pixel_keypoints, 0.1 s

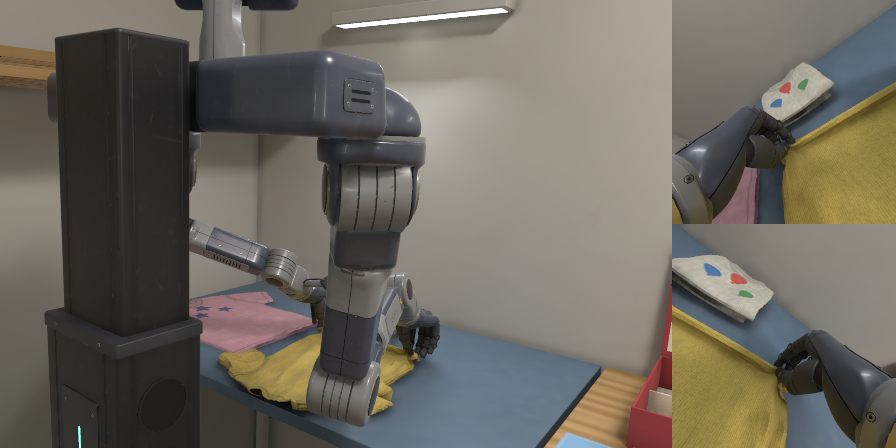R 164 276 1248, 5 92 38, 54 -34 77, 0, tips 18 46 121, 24 58 126, 4 54 125, -13 49 121, -28 51 109. L -18 250 1365, 14 94 32, -54 34 -77, 0, tips 14 -51 120, 26 -54 125, 2 -57 127, -13 -49 122, -28 -50 109. Base. Camera 484, 4 -99 -16

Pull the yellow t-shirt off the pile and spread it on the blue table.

R575616501573691501577684501t501518491i496483493m500494496r500503500l500503500 L484588503489657503494651503t504486493i494514494m502509495r500497500l500497501
